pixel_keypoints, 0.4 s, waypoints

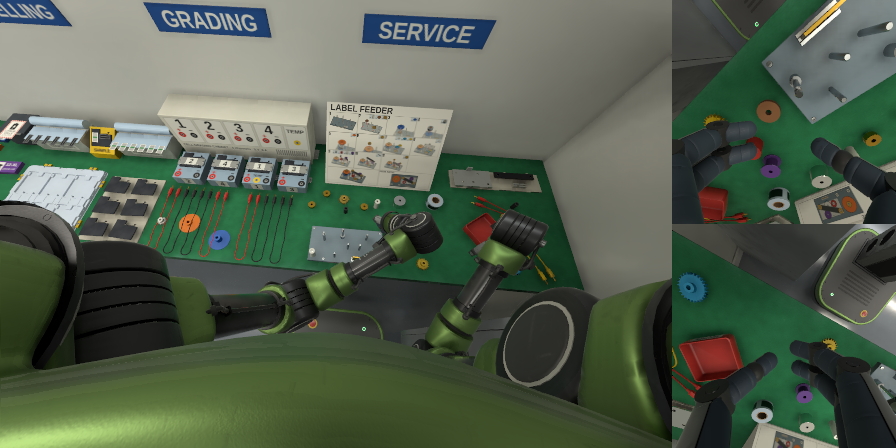R 424 83 713, -2 42 91, -89 41 -21, 13, tips 0 -16 146, 12 15 147, -12 14 147. L 177 48 797, 11 34 93, -65 -69 33, 49, tips 0 34 130, 12 -33 131, -12 -32 132. Base. Camera 843, 0 -42 -91

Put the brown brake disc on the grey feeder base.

R686534514662551510653557514t500500500i500501500m500500500 L566516597551522582566548580t500500500i500500500m500500500 B500500500
